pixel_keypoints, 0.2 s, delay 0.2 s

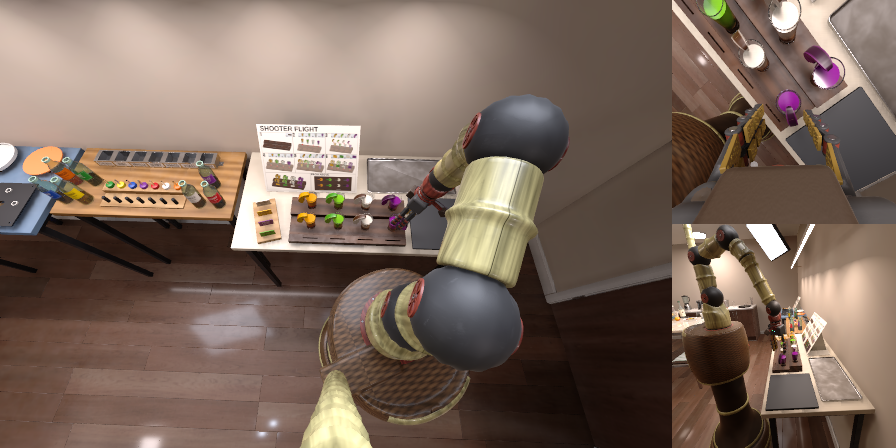R 252 -26 993, -20 38 90, 61 -67 42, 64. Camera 1039, 0 -44 -90

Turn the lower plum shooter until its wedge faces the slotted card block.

R568463527558501523565471525
